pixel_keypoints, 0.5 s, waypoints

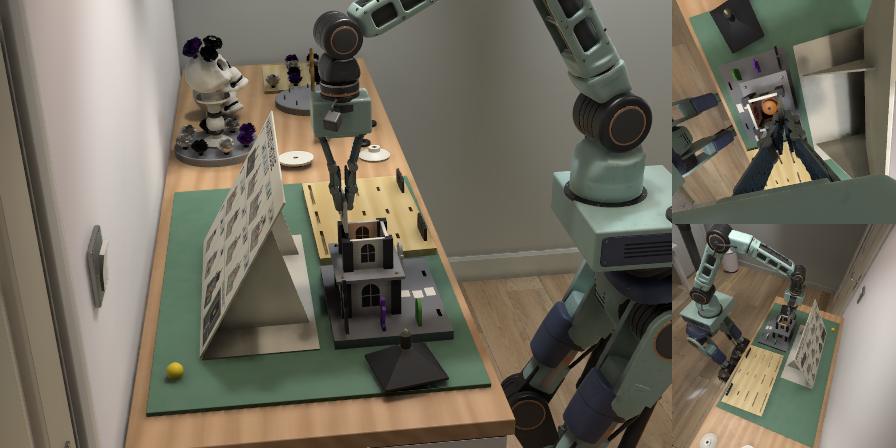R 13 -44 1692, 4 90 43, -99 8 -8, 4. Base. Camera 918, -4 -90 -43

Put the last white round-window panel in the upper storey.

R505371503513469503501470503 B500500500
